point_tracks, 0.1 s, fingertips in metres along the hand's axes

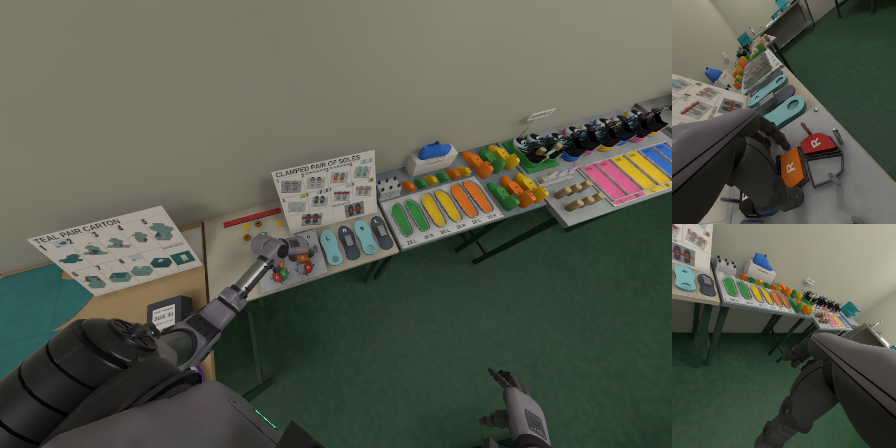R 388 436 564, 0 44 90, 53 -76 37, 96, tips 15 -12 123, 26 105 124, 5 106 125, -16 106 122, -40 102 103. L -141 139 953, 0 44 90, -93 34 -16, 34, tips 15 -12 124, 23 -78 126, 5 -43 69, -11 -41 62, -27 -38 55. Base. Head 32 64. Camera 949, 0 -44 -90
0: (525.8, 411.2, 0.456)
1: (482.8, 421.3, 0.542)
2: (495.4, 372.8, 0.585)
3 thumb: (0.015, -0.012, 0.123)
4 index: (0.026, 0.105, 0.124)
5 middle: (0.005, 0.106, 0.125)
6 ring: (-0.016, 0.106, 0.122)
7 little: (-0.040, 0.102, 0.103)
10: (297.5, 245.6, 0.845)
11: (295.7, 257.9, 0.948)
12: (307.9, 253.3, 0.957)
13 thumb: (0.015, -0.012, 0.124)
14 index: (0.023, -0.078, 0.126)
15 middle: (0.005, -0.043, 0.069)
16 ring: (-0.011, -0.041, 0.062)
17 little: (-0.027, -0.038, 0.055)
base: (0.000, 0.000, 0.000)
head: (0.557, 1.116)

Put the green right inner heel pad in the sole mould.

10: (297.4, 245.6, 0.844)
11: (295.6, 257.9, 0.948)
12: (308.0, 253.2, 0.957)
13 thumb: (0.015, -0.011, 0.124)
14 index: (0.023, -0.080, 0.126)
15 middle: (0.005, -0.043, 0.072)
16 ring: (-0.012, -0.040, 0.064)
17 little: (-0.027, -0.037, 0.058)
